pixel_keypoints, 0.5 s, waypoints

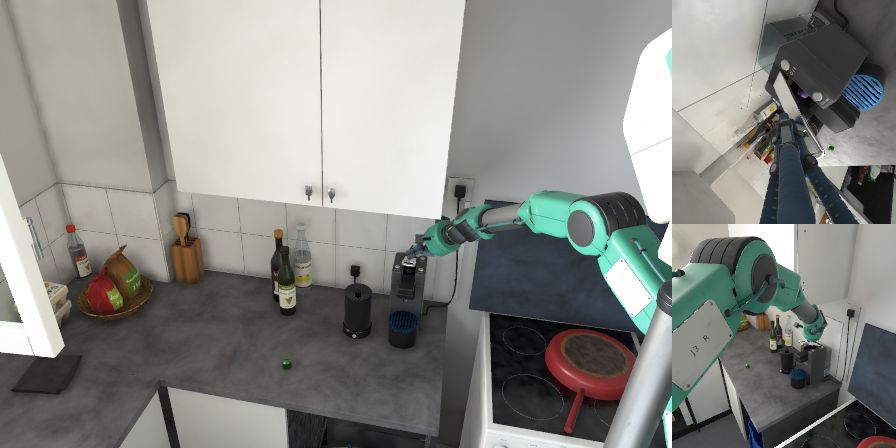R 248 100 1781, -48 33 81, 70 71 12, 2. Camera 1284, 0 -87 -50

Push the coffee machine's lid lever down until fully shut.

R593541502570558502572562501
